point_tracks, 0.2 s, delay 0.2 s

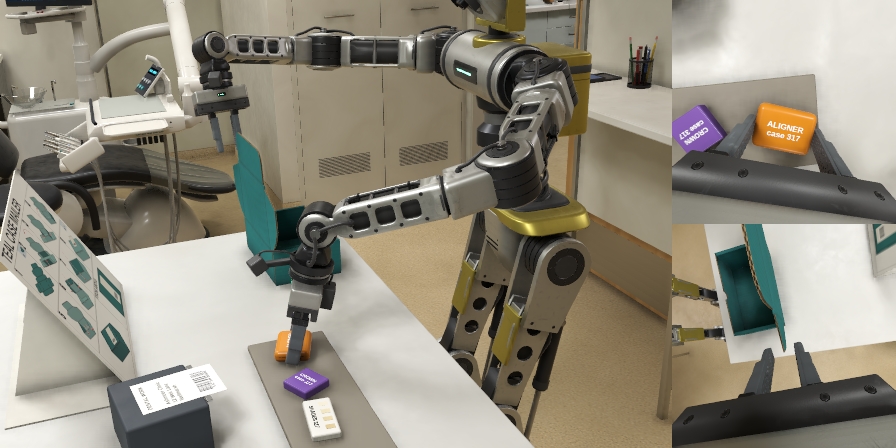R -227 -167 1649, 19 98 8, -93 20 -31, 29. L -66 192 1244, -20 91 36, 2 -36 93, 74. Base. Camera 1502, -5 -93 -36
0: (217.4, 88.6, 1.639)
1: (239.6, 142.6, 1.656)
2: (217.3, 146.5, 1.641)
10: (307.7, 275.8, 1.201)
11: (295.9, 327.8, 1.288)
12: (292.1, 357.4, 1.200)
base: (0.000, 0.000, 0.000)

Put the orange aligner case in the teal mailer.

10: (307.0, 260.9, 1.193)
11: (295.0, 314.9, 1.278)
12: (291.3, 342.1, 1.195)
